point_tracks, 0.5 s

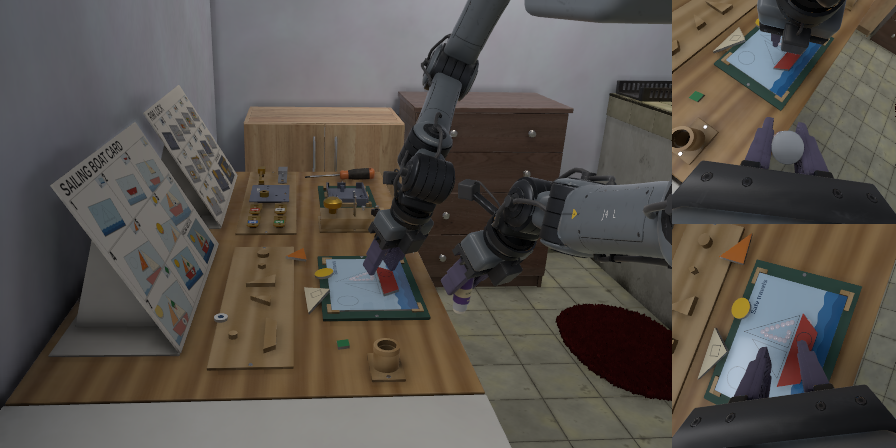R 81 71 1107, -32 69 65, 83 -13 54, 36. L 191 88 941, -32 53 79, 87 -16 47, 29. Base. Camera 508, 2 -94 -35
0: (405.7, 216.3, 1.029)
1: (367.3, 265.0, 1.092)
2: (392.0, 259.9, 1.123)
10: (501.1, 241.2, 0.846)
11: (471.2, 277.0, 0.952)
12: (446.8, 283.5, 0.929)
base: (0.000, 0.000, 0.000)

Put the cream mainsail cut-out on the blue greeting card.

0: (391.1, 209.7, 1.043)
1: (355.3, 271.0, 1.059)
2: (362.3, 260.8, 1.112)
10: (500.7, 241.0, 0.846)
11: (467.7, 277.7, 0.949)
12: (449.9, 282.5, 0.933)
